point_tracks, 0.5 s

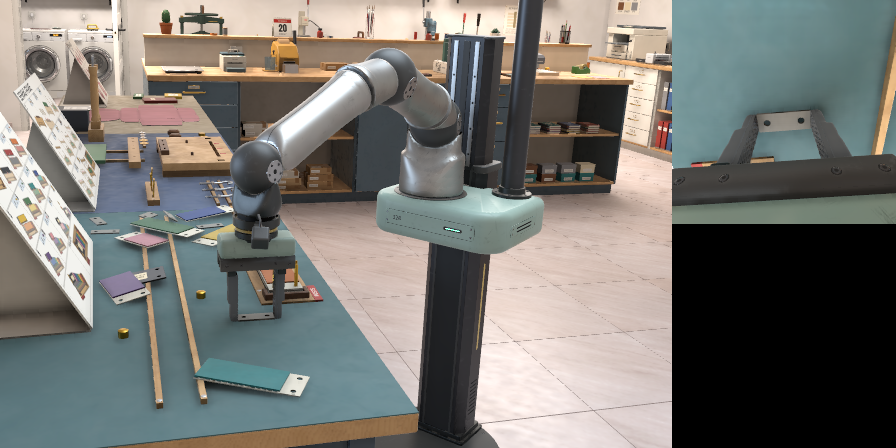R -123 132 1176, -4 96 28, -97 4 -25, 55. Camera 471, 4 -96 -28
0: (255.3, 234.6, 1.142)
1: (279.0, 308.1, 1.185)
2: (229.9, 311.2, 1.167)

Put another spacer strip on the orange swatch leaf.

0: (270.0, 183.5, 1.161)
1: (290.8, 257.8, 1.203)
2: (246.5, 259.9, 1.185)
